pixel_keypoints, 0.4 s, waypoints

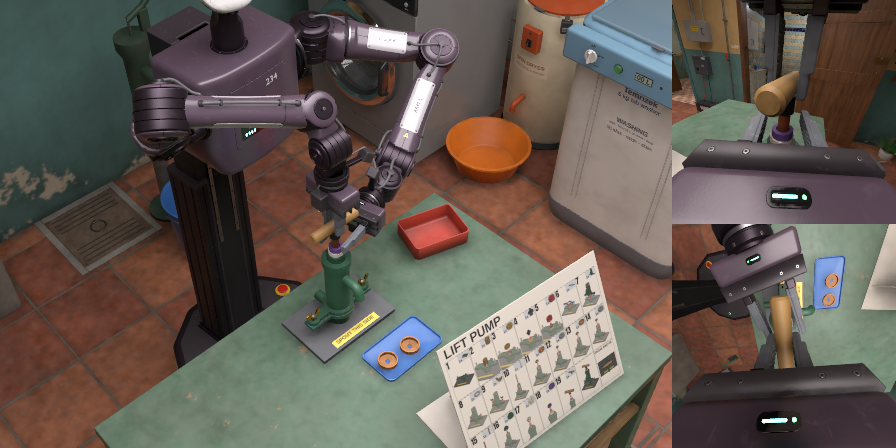R -4 3 1739, 3 70 71, 67 51 -54, 23. L -3 37 1770, -54 61 -58, -84 -37 39, 46. Base. Camera 1547, -3 -70 -71

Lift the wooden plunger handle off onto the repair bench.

R495436499492495497502506502 L527474500493523495502528505 B500500500
